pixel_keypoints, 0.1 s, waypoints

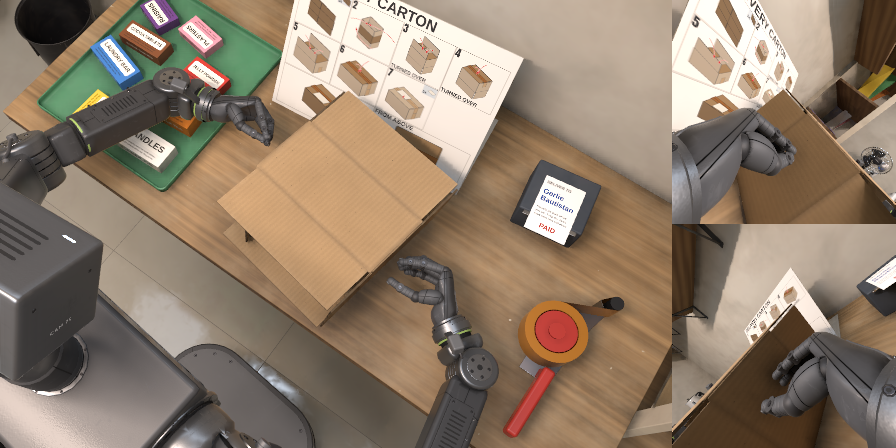R 112 68 1099, -86 -48 18, 51 -80 31, 24, tips 13 5 105, 17 42 105, 4 42 105, -10 42 102, -23 44 92. L -129 -156 1187, 52 80 -31, -86 48 -19, 0, tips 12 -36 103, 19 -43 106, 4 -41 105, -10 -42 102, -23 -44 91. Base. Camera 1182, 0 -36 -93

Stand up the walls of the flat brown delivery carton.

R631614500562572502571548498t500514500i500500500m500499500r500500500l500500500 L396295500421373500433364501t500499499i499503499m499500499r500499500l500499500 B500500500
